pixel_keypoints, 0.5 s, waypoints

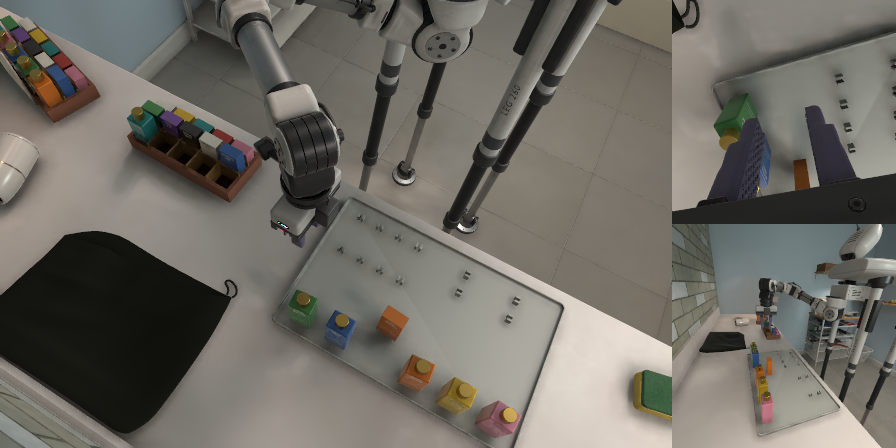R -47 9 806, -6 46 89, 53 -74 42, 33. Base. Camera 901, 5 -46 -89

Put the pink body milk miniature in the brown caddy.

R592589419565655429582612431 B500500500
